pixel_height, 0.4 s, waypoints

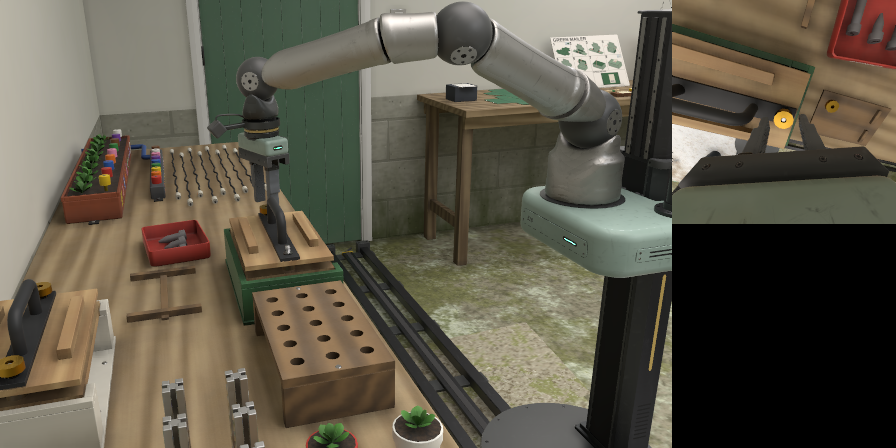R -142 353 1168, 1 100 0, -58 0 81, 42. Camera 486, -1 33 94, 100 3 0

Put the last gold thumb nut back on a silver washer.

R259188140500446500503
